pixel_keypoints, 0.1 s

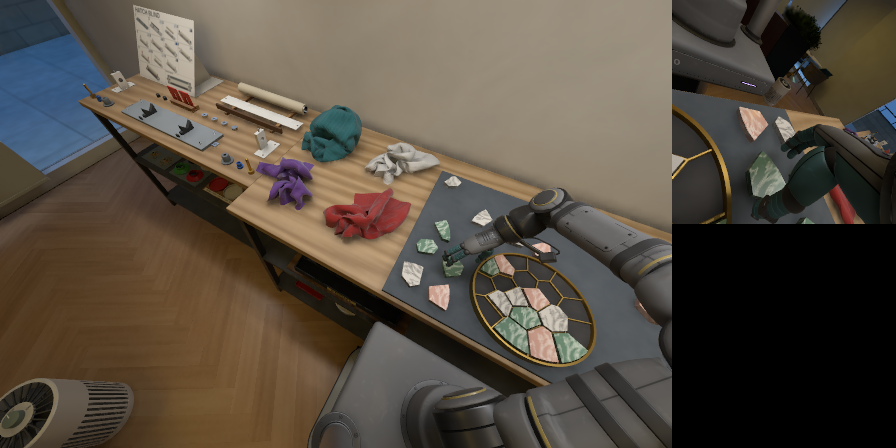R 325 94 628, 0 58 82, -100 6 -4, 67, tips 13 -1 104, 18 79 105, 3 78 106. Base. Camera 635, 0 -57 -82

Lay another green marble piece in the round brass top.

R641519528634551527605558522t500501500i500500500m500500500 B500500500
